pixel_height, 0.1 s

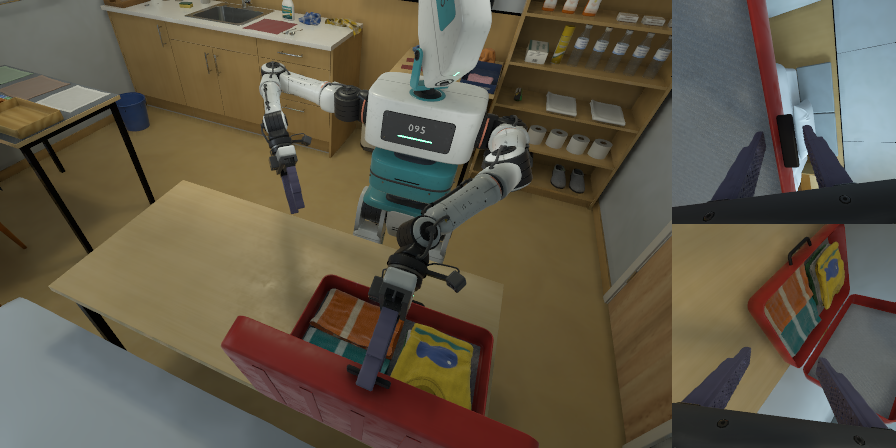R -94 700 812, 27 67 -69, 24 -74 -62, 90. L 64 555 242, -37 38 -85, -16 -92 -35, 51. Base. Camera 968, 2 69 73, 100 -3 0

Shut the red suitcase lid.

R296206268 L365382411500500500500
